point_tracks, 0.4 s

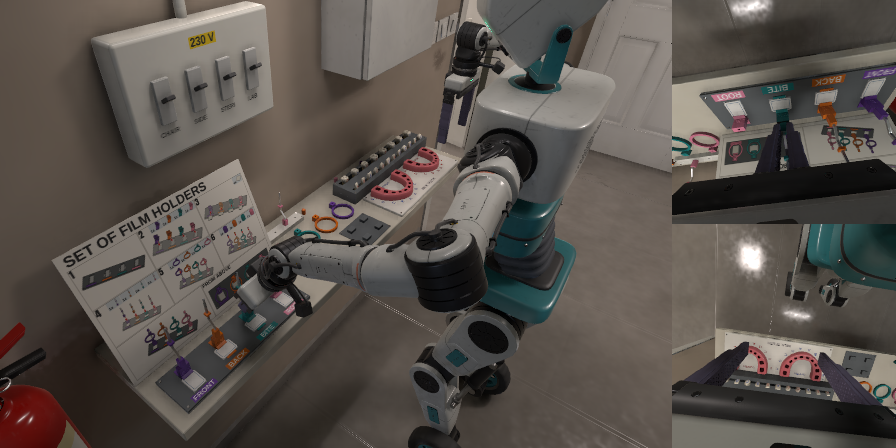R 338 -274 1256, -2 78 63, -59 50 -63, 128. L -192 172 943, -45 45 78, -60 50 -63, 11. Base. Camera 795, 2 -78 -63
0: (459.8, 88.4, 1.180)
1: (462.0, 119.8, 1.302)
2: (440.5, 138.3, 1.209)
10: (264.4, 283.6, 0.849)
11: (241.6, 306.6, 0.933)
12: (252.0, 297.9, 0.952)
base: (0.000, 0.000, 0.000)

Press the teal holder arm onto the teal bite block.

0: (459.9, 88.4, 1.180)
1: (462.1, 119.7, 1.302)
2: (440.5, 138.2, 1.209)
10: (265.2, 287.7, 0.857)
11: (244.3, 308.6, 0.943)
12: (250.9, 303.0, 0.956)
